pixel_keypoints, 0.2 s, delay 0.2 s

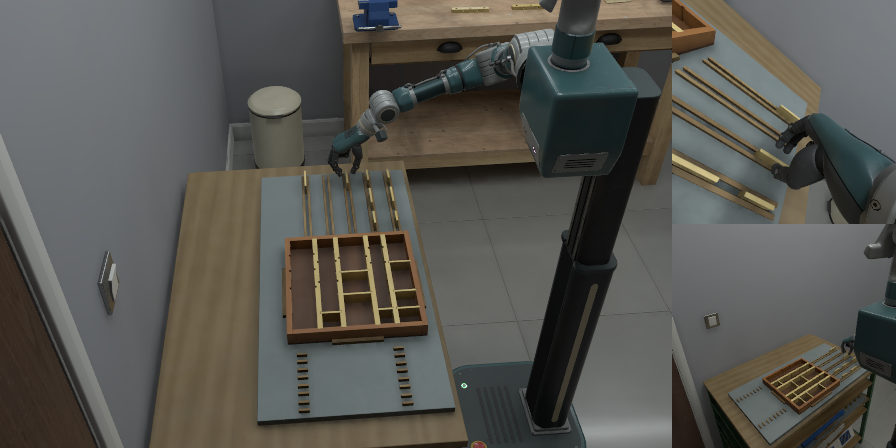R 30 -155 2083, 1 76 65, -100 5 -5, 22, tips 15 28 125, 24 66 126, 6 65 125, -10 40 66, -22 39 59. Base. Camera 2147, -2 -75 -66

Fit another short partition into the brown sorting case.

R509375506515426506504427506t500506500i499493500m500495500r500500500l500500500
